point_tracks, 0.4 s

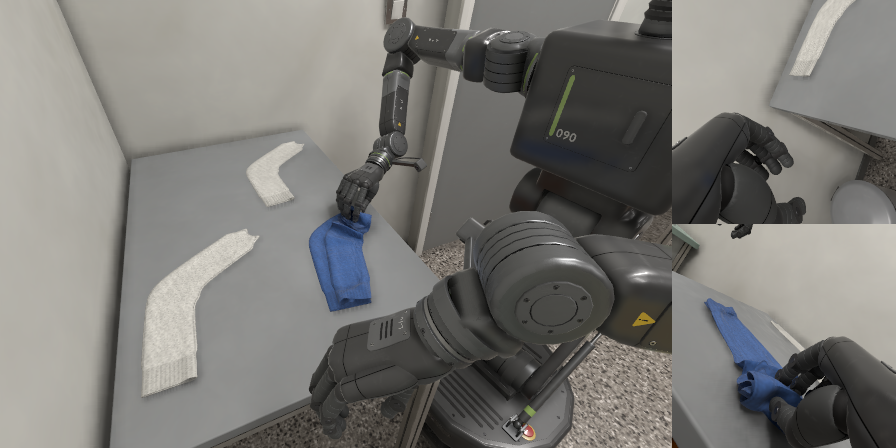R 48 -20 833, -31 94 14, -46 -2 -89, 1, tips 19 46 120, 25 63 126, 4 62 126, -13 57 122, -28 57 109. L 31 187 355, -3 88 48, 98 11 -15, 31, tips 15 -24 124, 21 -70 125, 4 -70 125, -12 -70 122, -27 -72 109. Base. Camera 707, 0 -78 -62
0: (370.5, 167.9, 0.816)
1: (356.3, 214.9, 0.842)
2: (352.7, 214.5, 0.823)
3: (0.019, 0.046, 0.120)
4: (0.025, 0.063, 0.126)
5: (0.004, 0.062, 0.126)
6: (-0.013, 0.057, 0.122)
7: (-0.028, 0.057, 0.109)
10: (374.4, 315.7, 0.298)
11: (389.5, 405.8, 0.352)
12: (340.9, 396.5, 0.359)
13: (0.015, -0.024, 0.124)
14: (0.021, -0.070, 0.125)
15: (0.004, -0.070, 0.125)
16: (-0.012, -0.070, 0.122)
17: (-0.027, -0.072, 0.109)
base: (0.000, 0.000, 0.000)

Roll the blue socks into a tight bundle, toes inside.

0: (366.4, 164.2, 0.792)
1: (354.9, 212.0, 0.833)
2: (351.2, 212.7, 0.815)
3: (0.021, 0.076, 0.101)
4: (0.020, 0.034, 0.113)
5: (0.004, 0.047, 0.119)
6: (-0.013, 0.055, 0.122)
7: (-0.027, 0.056, 0.109)
10: (374.3, 315.8, 0.298)
11: (389.4, 405.9, 0.352)
12: (340.8, 396.6, 0.359)
